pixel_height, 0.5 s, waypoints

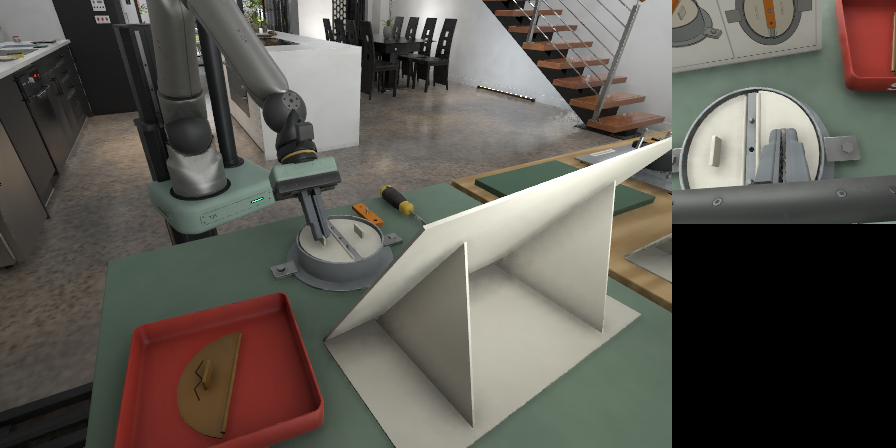R -28 326 504, 29 74 -61, -90 -1 -43, 3. Base. Camera 388, 0 52 85, 100 1 0

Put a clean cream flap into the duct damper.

R320234056499500500497 B500501500
